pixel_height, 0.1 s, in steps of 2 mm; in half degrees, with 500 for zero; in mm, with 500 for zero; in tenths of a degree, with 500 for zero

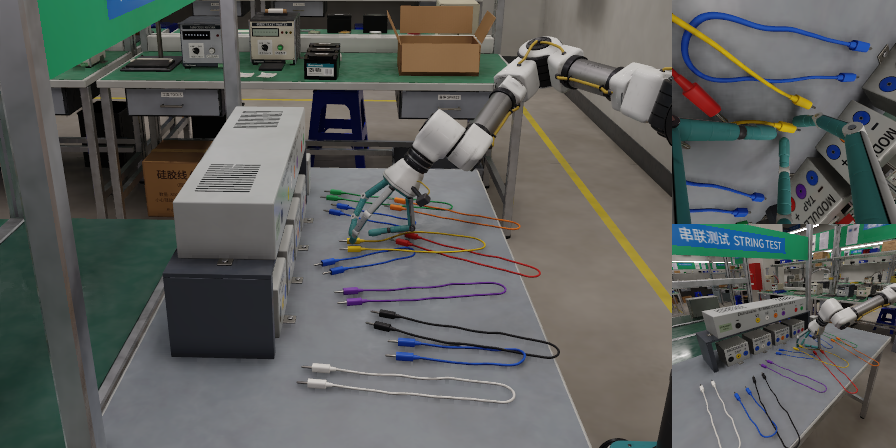R 46 667 1466, -58 82 -1, -82 -58 -1, 25, tips 0 -16 168, 17 10 200, -17 10 200. Base. Camera 1460, 0 40 92, 100 0 0

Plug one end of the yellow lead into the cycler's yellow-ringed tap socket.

R356238395500500500499t500500500i499500500m500499500 B500500500
